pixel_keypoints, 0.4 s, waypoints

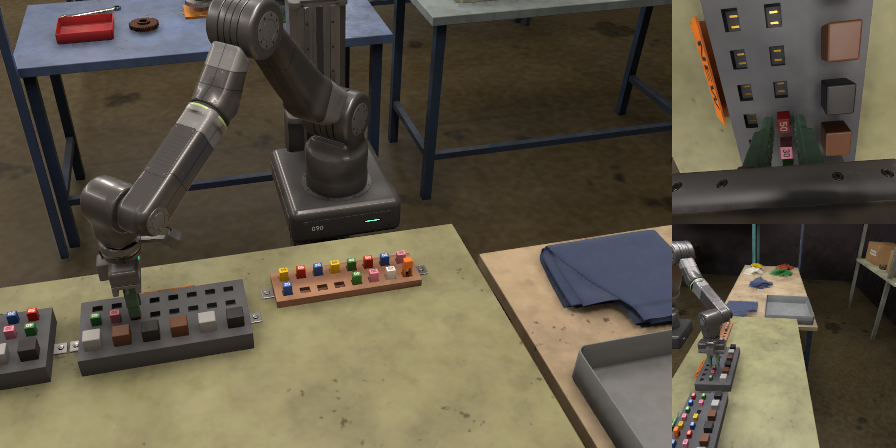R -359 145 1316, 0 80 60, 22 59 -78, 21. Base. Camera 971, 0 -80 -60

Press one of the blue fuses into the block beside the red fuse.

R371508523377575522379596522 B500500500
